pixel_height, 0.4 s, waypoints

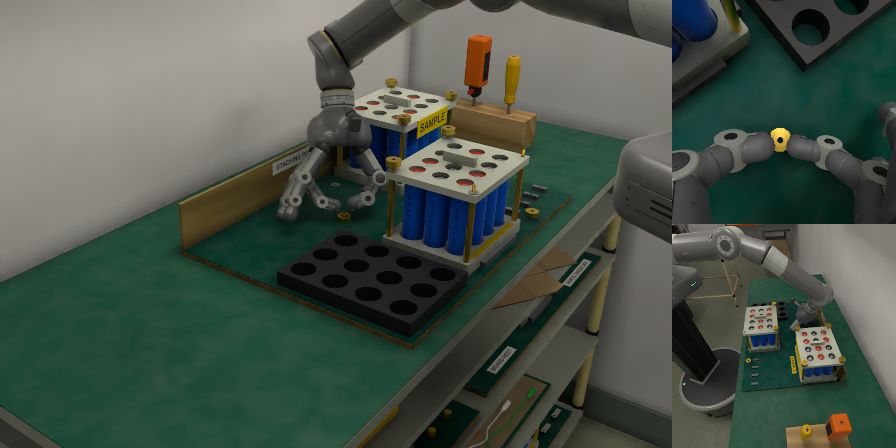R 22 590 1214, 6 88 -46, -97 -5 -23, 10, tips 0 -21 158, 30 97 175, 0 12 160, -30 101 173. Base. Camera 623, 1 45 89, 100 -2 0

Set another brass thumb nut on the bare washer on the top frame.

R342211027501504494522t500492500i500520487m500514500r500518488 B500500500
